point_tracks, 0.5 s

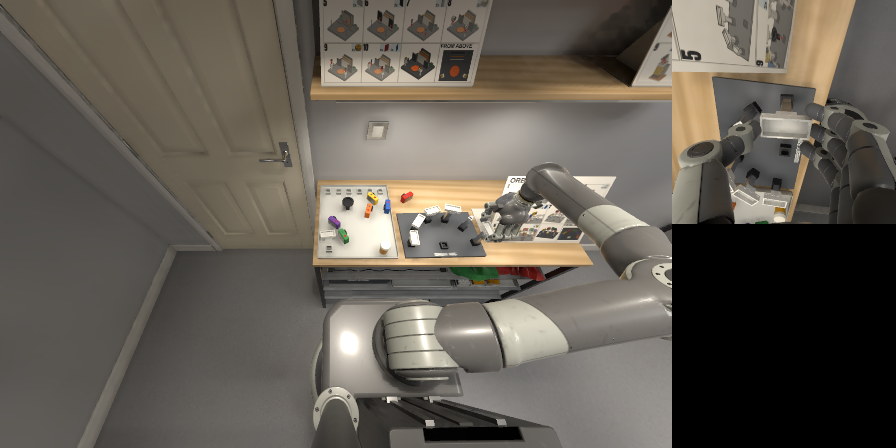R 608 14 891, -3 51 86, 8 86 -51, 62, tips 0 -42 176, 30 35 178, 0 44 178, -30 35 178. Base. Camera 897, 0 -55 -84
0: (509.3, 209.3, 0.789)
1: (484.1, 217.7, 0.912)
2: (493.0, 235.6, 0.870)
3: (0.000, -0.042, 0.176)
4: (0.030, 0.035, 0.178)
5: (0.000, 0.044, 0.178)
6: (-0.030, 0.035, 0.178)
base: (0.000, 0.000, 0.000)

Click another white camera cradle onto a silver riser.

0: (508.7, 210.2, 0.792)
1: (483.3, 217.7, 0.917)
2: (492.9, 237.2, 0.871)
3: (0.000, -0.047, 0.176)
4: (0.030, 0.040, 0.178)
5: (0.000, 0.048, 0.178)
6: (-0.030, 0.040, 0.178)
